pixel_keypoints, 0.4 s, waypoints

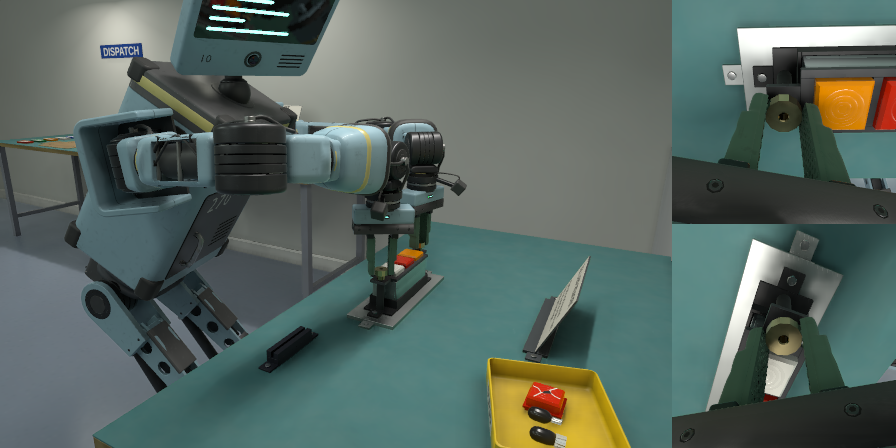R 87 84 943, -1 97 26, -100 1 -5, 26. L 187 38 1101, 1 96 28, -71 20 -68, 26. Base. Camera 442, 0 -96 -28

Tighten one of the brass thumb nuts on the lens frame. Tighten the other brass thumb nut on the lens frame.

R547473499555565491535562508 L584446500574525507589522491 B500500500
